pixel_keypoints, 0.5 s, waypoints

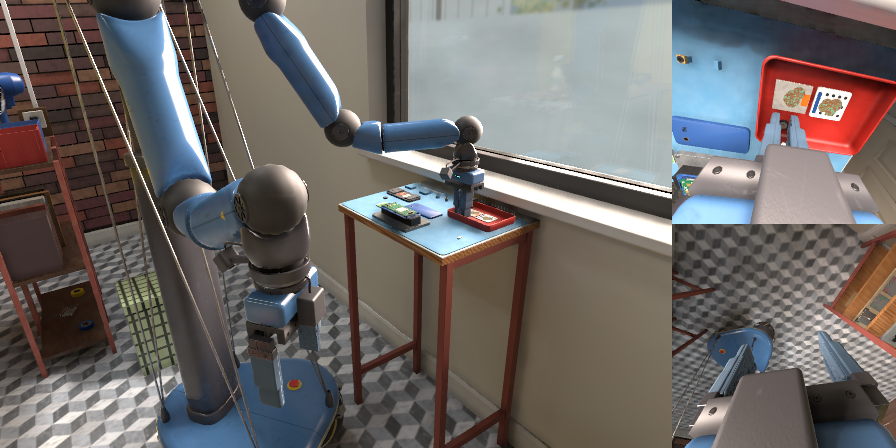R -55 179 568, 6 92 39, -38 38 -84, 94. L 348 -33 1241, 6 92 40, 53 31 -79, 14. Base. Camera 495, -6 -92 -39

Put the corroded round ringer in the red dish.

R446587500 L627419501630484497618478504 B500500500
